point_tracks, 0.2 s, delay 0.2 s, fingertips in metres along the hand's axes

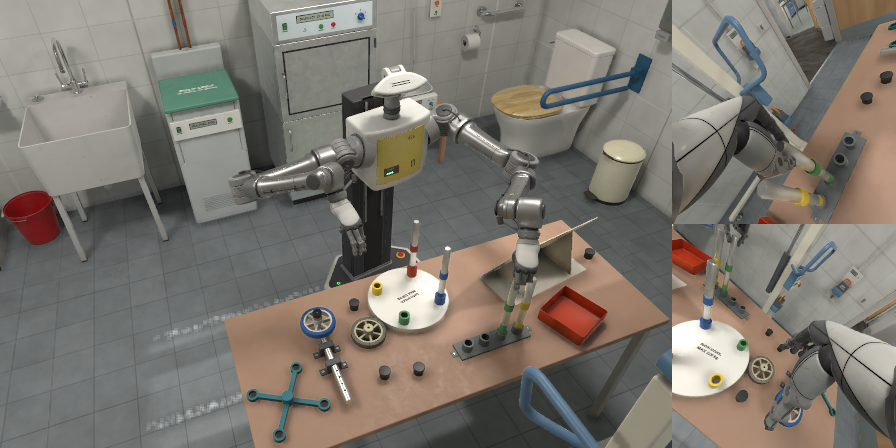R 55 51 1696, 4 75 66, 50 56 -66, 104, tips 9 -10 133, 25 112 135, 7 113 135, -11 113 131. L 562 184 1582, 3 78 62, 18 -62 77, 8, tips 16 -32 134, 17 -66 135, 7 -48 70, -11 -45 62. Base. Camera 2207, -3 -75 -66
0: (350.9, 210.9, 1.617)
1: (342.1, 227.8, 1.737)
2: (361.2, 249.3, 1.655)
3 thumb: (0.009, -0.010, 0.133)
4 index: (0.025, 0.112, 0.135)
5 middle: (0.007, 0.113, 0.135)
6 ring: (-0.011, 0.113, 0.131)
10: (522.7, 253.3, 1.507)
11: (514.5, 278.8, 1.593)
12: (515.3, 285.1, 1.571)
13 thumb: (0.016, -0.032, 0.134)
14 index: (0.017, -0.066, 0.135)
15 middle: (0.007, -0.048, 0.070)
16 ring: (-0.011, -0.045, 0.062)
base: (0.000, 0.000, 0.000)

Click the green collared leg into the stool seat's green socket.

0: (350.9, 210.8, 1.617)
1: (342.0, 227.8, 1.737)
2: (361.2, 249.3, 1.655)
10: (522.8, 239.3, 1.472)
11: (514.5, 267.0, 1.554)
12: (515.1, 271.5, 1.539)
13 thumb: (0.018, -0.056, 0.125)
14 index: (0.021, -0.044, 0.126)
15 middle: (0.007, -0.049, 0.068)
16 ring: (-0.011, -0.046, 0.060)
